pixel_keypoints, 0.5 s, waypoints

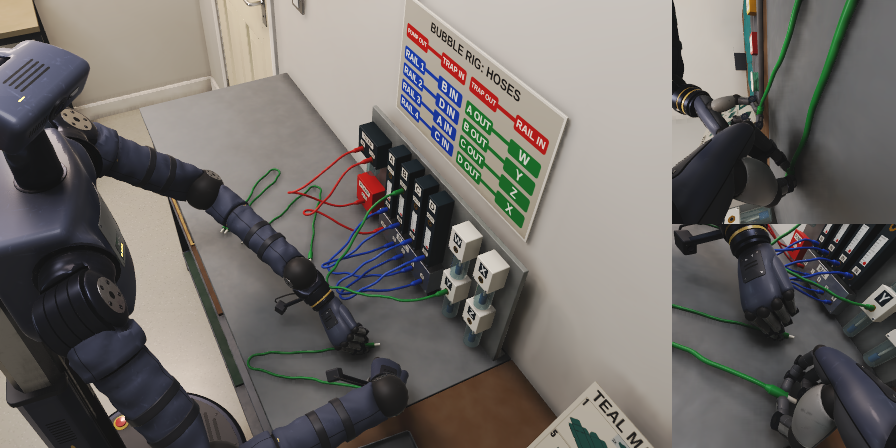R 76 356 1251, -15 67 73, 28 -68 68, 0, tips 18 35 106, 19 55 108, 7 45 63, -10 43 56, -22 42 51. L 64 274 1342, 73 42 54, -12 -70 70, 0, tips 15 -37 124, 16 -58 126, 7 -44 64, -10 -42 57, -22 -41 51. Base. Camera 1157, 0 -71 -71

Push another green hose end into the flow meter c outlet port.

R546707500t502515491i502485491m500500500r500501500l500500500 L488645492526666493527677493t502487495i502514495m500500500r500498499l500499499 B500500500
